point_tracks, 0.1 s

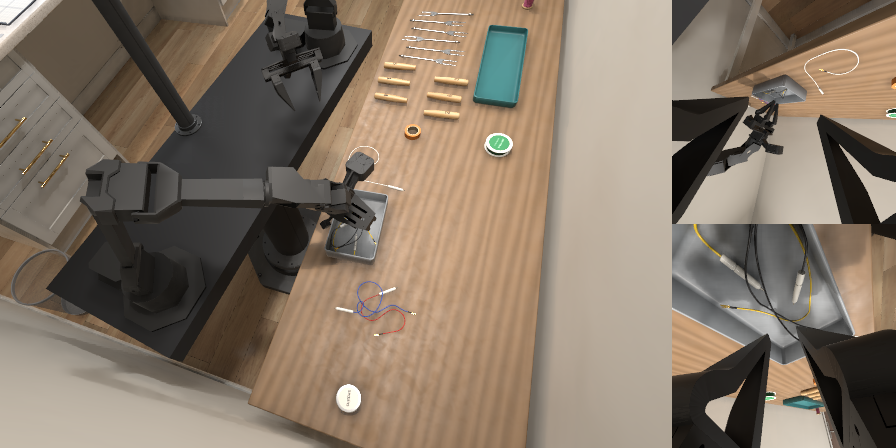R 45 -24 854, 35 15 92, -78 -50 38, 26. L -75 -306 909, 36 91 20, 92 -38 9, 66. Camera 818, -11 -46 -88
0: (336.5, 202.5, 0.743)
1: (362.2, 217.6, 0.846)
2: (346.6, 208.0, 0.863)
10: (286.4, 52.1, 0.885)
11: (320.9, 94.4, 0.913)
12: (288.9, 106.5, 0.906)

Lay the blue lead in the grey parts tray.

0: (333.7, 198.7, 0.729)
1: (361.6, 220.4, 0.824)
2: (347.5, 209.3, 0.846)
10: (286.4, 52.2, 0.885)
11: (320.8, 94.5, 0.913)
12: (289.0, 106.6, 0.906)
